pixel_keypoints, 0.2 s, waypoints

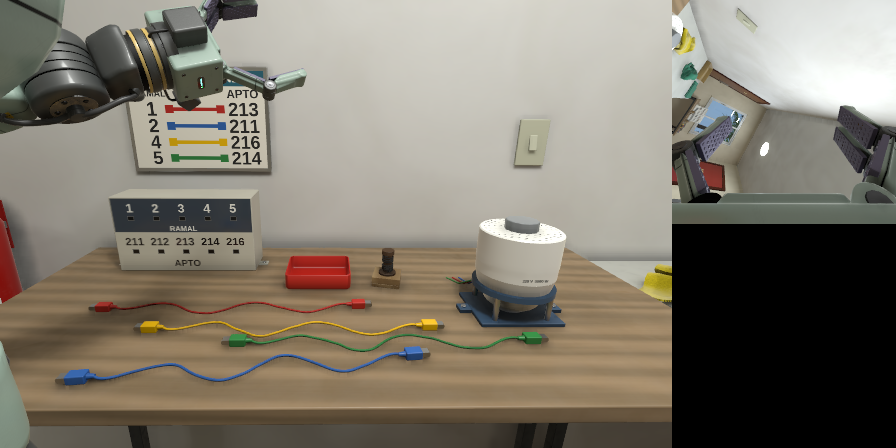R -72 -240 461, 83 -38 41, -49 -85 19, 120. Base. Camera 362, 1 -96 -29

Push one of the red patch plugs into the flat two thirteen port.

R345267522463291510410233599 B500500500
